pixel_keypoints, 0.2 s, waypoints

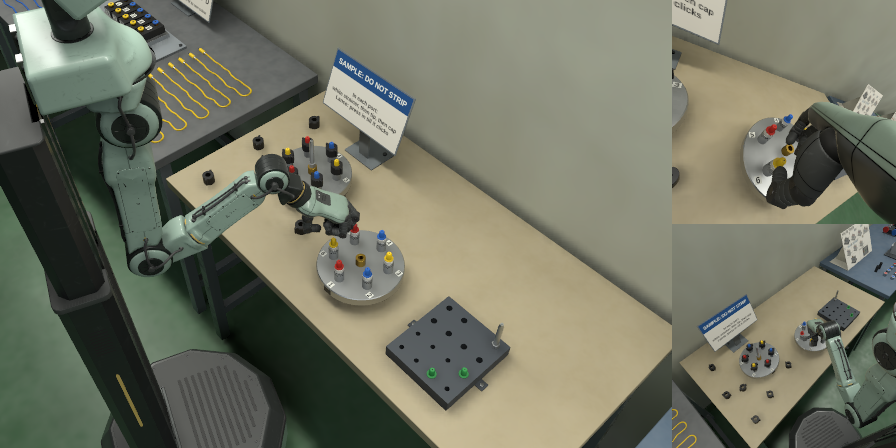R -13 18 1729, 2 65 76, 100 -6 2, 26, tips 22 24 129, 22 87 130, 8 53 89, -13 48 79. Base. Camera 2328, 0 -66 -75

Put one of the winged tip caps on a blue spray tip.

R491454500481504500503503500t500500500i500501501m500500501r500500501 B500500500
